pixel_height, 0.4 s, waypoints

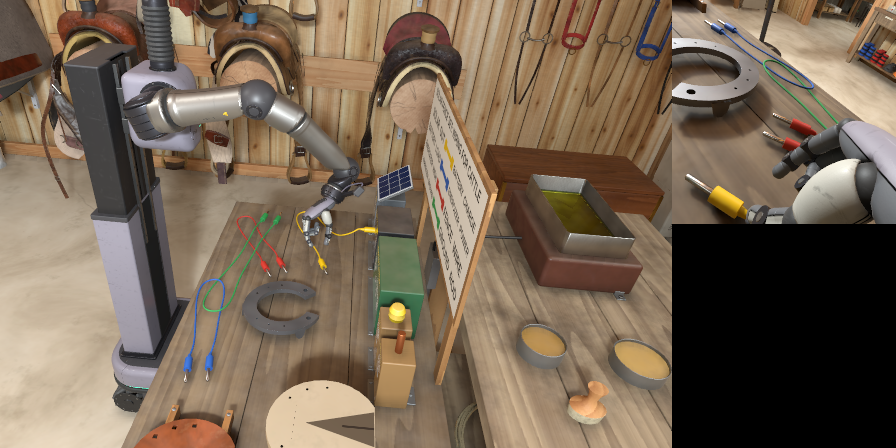R 6 703 996, 15 88 -44, -95 0 -33, 16, tips 13 20 105, 13 60 105, 5 37 63, -8 34 56. Base. Camera 759, 4 54 84, 100 -7 0

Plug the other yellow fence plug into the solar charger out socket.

R321261011502502500500t500500500i500500500m500500500r500500501 B500500500
